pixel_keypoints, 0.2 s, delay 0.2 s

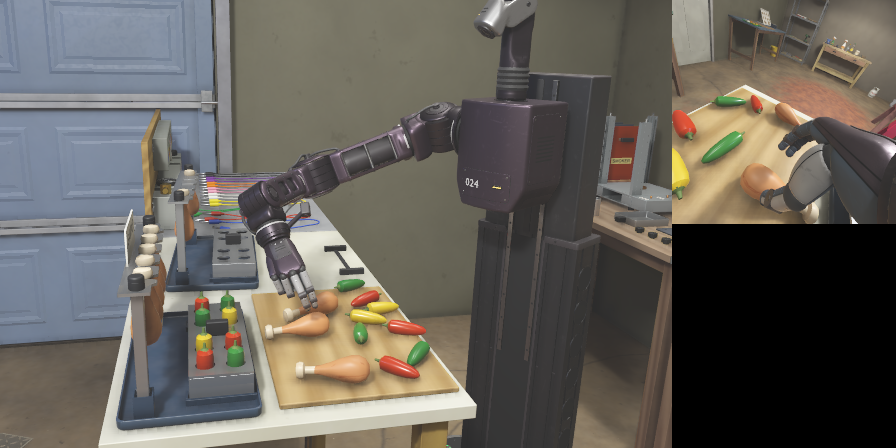R -54 135 1190, 32 89 33, 23 26 -94, 50, tips 12 8 104, 20 71 105, 5 71 105, -8 34 55, -18 33 50. Base. Camera 535, 2 -96 -27

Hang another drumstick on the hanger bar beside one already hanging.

R447561511467635507474654515t501505500i500495500m500495500r500500499l500500500
